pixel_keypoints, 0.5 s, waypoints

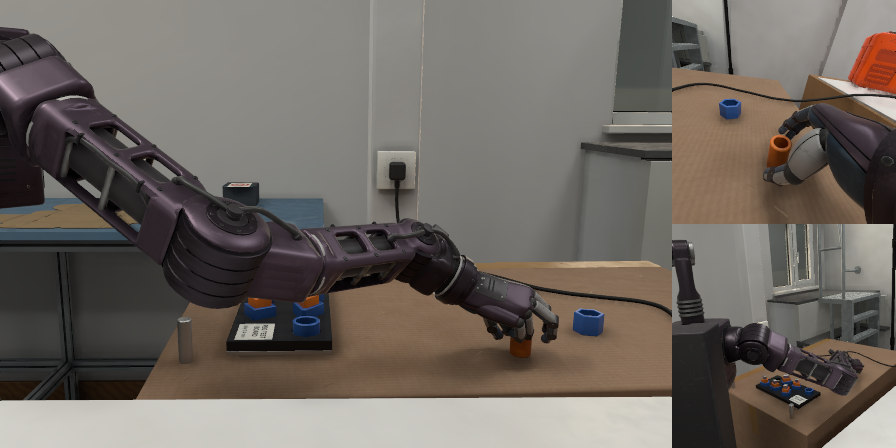R 248 144 799, 40 74 54, 86 -11 -49, 50, tips 12 8 105, 20 70 105, 5 70 105, -8 34 51, -18 33 46. Base. Camera 321, 1 -98 -19

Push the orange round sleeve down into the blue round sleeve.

R662542496656640496713637494t501500500i500501500m500501500r500500504l500500502
